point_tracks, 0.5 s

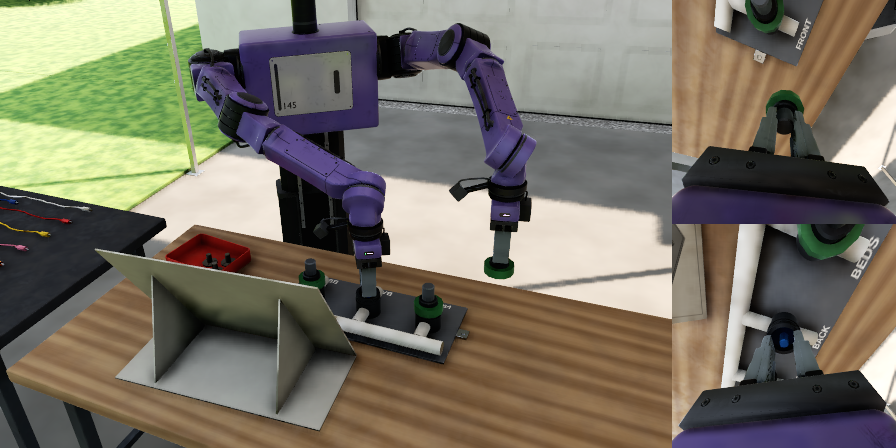R 66 126 1254, 6 87 49, -7 -48 87, 28. L 317 54 1172, 6 87 49, 25 -49 84, 23. Base. Camera 799, -6 -87 -49
0: (364.9, 234.1, 1.195)
1: (368.4, 291.3, 1.232)
2: (365.6, 277.9, 1.275)
10: (504.9, 195.5, 1.113)
11: (500.3, 245.4, 1.189)
12: (499.8, 257.1, 1.154)
base: (0.000, 0.000, 0.000)

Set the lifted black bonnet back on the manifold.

0: (334.1, 208.9, 1.175)
1: (338.5, 269.8, 1.206)
2: (336.2, 252.7, 1.262)
10: (445.1, 193.8, 1.132)
11: (443.9, 245.6, 1.201)
12: (442.2, 253.6, 1.174)
